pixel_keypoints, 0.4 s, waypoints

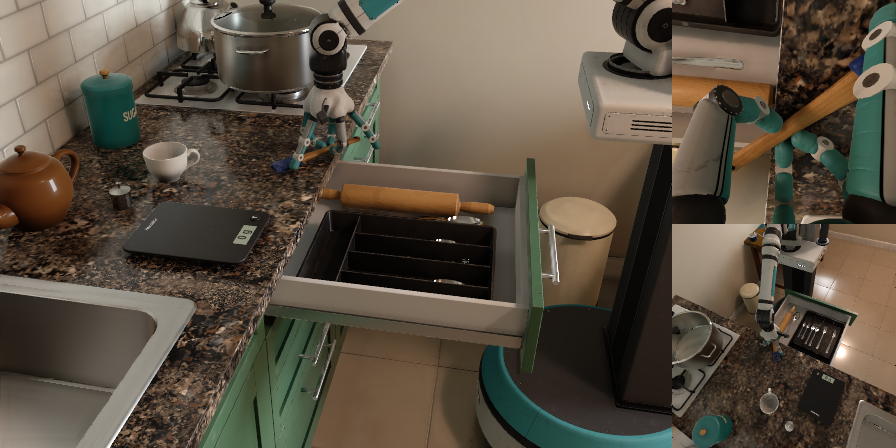R -14 -159 1470, 1 85 52, -49 -45 74, 16, tips 0 -16 132, 102 -33 139, 9 13 133, -10 13 132, -98 -32 140. Camera 788, -1 -85 -52

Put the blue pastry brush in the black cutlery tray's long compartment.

R511298465512380475506375466t500503498i501499500m499497498r501499499l505502502
